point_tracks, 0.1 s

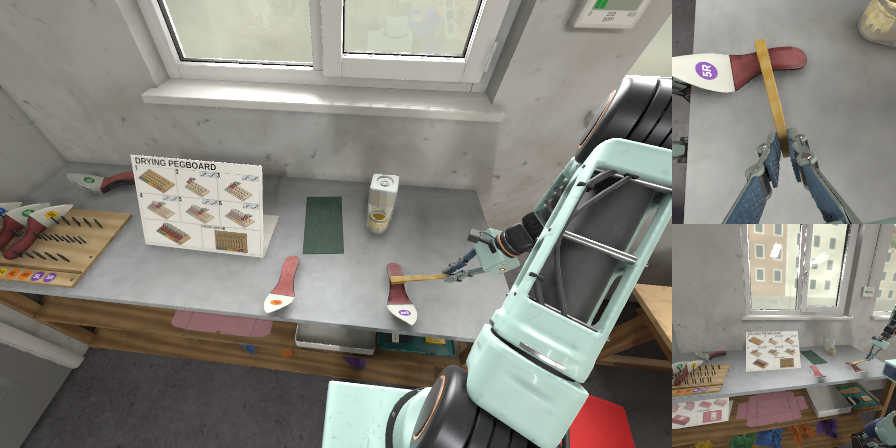R 336 147 802, -41 51 75, -3 -83 55, 13. Base. Head 6 49. Camera 763, 0 -66 -75
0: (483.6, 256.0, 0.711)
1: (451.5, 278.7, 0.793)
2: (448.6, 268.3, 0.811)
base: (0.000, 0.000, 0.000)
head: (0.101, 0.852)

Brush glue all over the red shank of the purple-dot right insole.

0: (489.4, 274.7, 0.688)
1: (453.6, 289.8, 0.780)
2: (451.5, 279.6, 0.792)
head: (0.098, 0.850)
